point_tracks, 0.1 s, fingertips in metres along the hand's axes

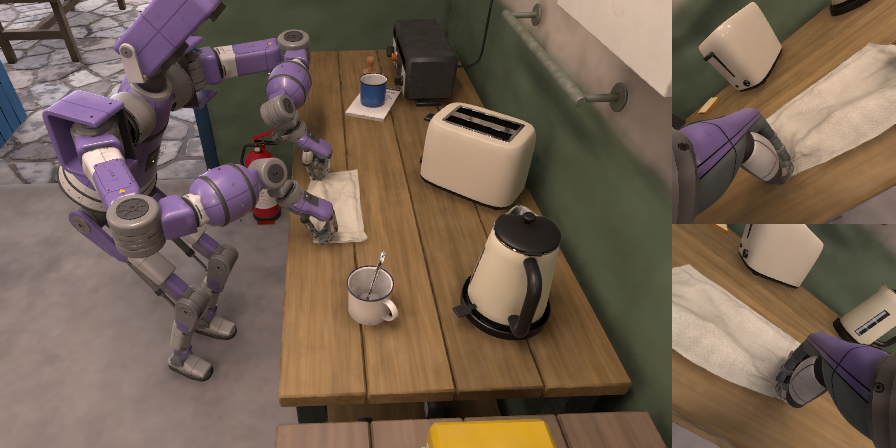R -43 24 1214, 1 75 66, 100 -3 2, 0, tips 16 43 121, 21 56 123, 4 56 123, -13 55 122. L -52 -135 1395, -4 76 65, -100 -1 -4, 0, tips 15 -38 123, 17 -53 123, 7 -44 65, -10 -41 58. Camera 1691, -2 -75 -66
0: (315.5, 194.1, 1.135)
1: (313.4, 232.8, 1.214)
2: (321.5, 232.5, 1.214)
3 thumb: (0.016, 0.043, 0.121)
4 index: (0.021, 0.056, 0.123)
5 middle: (0.004, 0.056, 0.123)
6 ring: (-0.013, 0.055, 0.122)
10: (317.0, 138.7, 1.316)
11: (313.0, 175.4, 1.394)
12: (320.1, 175.5, 1.395)
13 thumb: (0.015, -0.038, 0.123)
14 index: (0.017, -0.053, 0.123)
15 middle: (0.007, -0.044, 0.065)
16 ring: (-0.010, -0.041, 0.058)

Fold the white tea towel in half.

0: (316.0, 195.8, 1.138)
1: (313.4, 234.3, 1.217)
2: (321.5, 234.1, 1.217)
3 thumb: (0.017, 0.050, 0.118)
4 index: (0.021, 0.052, 0.122)
5 middle: (0.004, 0.057, 0.124)
6 ring: (-0.013, 0.056, 0.122)
10: (317.5, 140.0, 1.319)
11: (313.2, 176.5, 1.398)
12: (320.2, 176.6, 1.399)
13 thumb: (0.017, -0.052, 0.118)
14 index: (0.018, -0.043, 0.120)
15 middle: (0.007, -0.045, 0.063)
16 ring: (-0.011, -0.043, 0.056)
